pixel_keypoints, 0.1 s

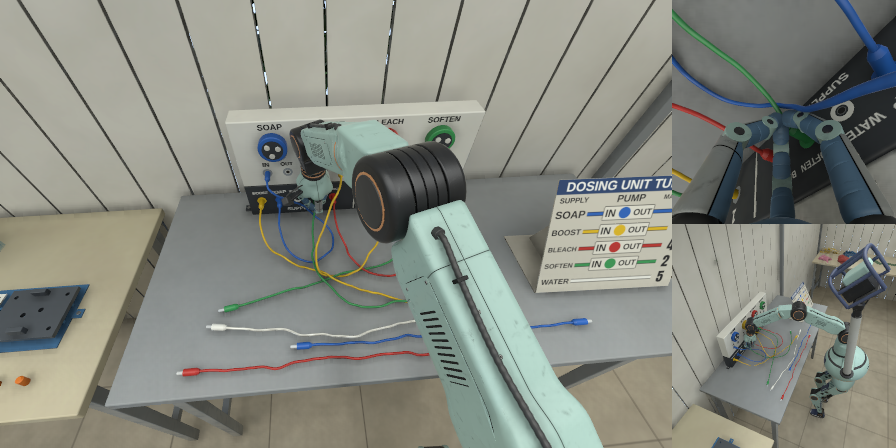R -56 -51 859, -2 50 87, -27 -84 48, 0, tips 0 -9 148, 9 0 147, -5 -1 146. Base. Head -6 49. Camera 676, 0 -66 -75

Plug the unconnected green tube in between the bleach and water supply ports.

R477429506481479498478457514t500528483i470488476m529487476 B500500500
